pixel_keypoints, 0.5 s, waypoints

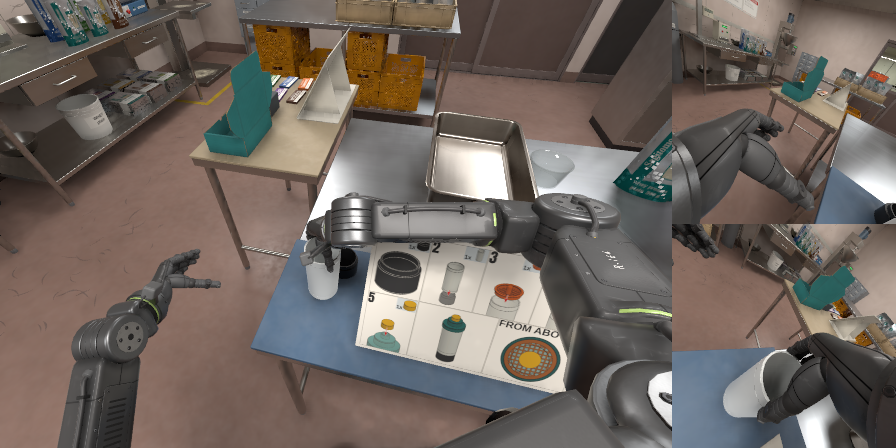R -31 60 619, 0 68 74, -48 -65 60, 72, tips 13 -2 105, 17 83 106, 3 82 105, -11 79 103, -23 80 89. L -269 91 609, 66 -7 75, 65 56 -52, 81, tips 13 10 103, 18 -89 104, 3 -90 105, -11 -90 102, -24 -88 86. Base. Camera 662, 0 -68 -73

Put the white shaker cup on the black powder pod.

R479472452495552472470521446t500519501i500492502m500491500r500499500l500500500 L301584500t500500500 B500500500
